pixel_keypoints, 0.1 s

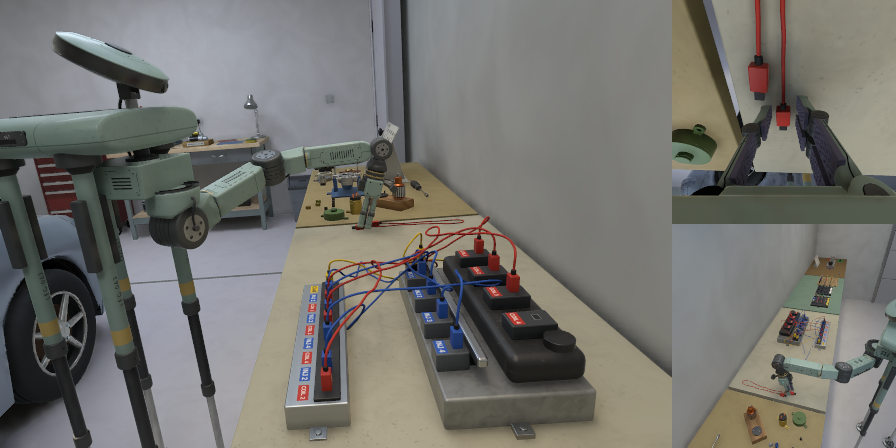R 95 -10 1469, -20 94 26, 7 28 -96, 31. Base. Camera 447, -8 -95 -29

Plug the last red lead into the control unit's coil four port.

R535445501526492501528498501 B500500500
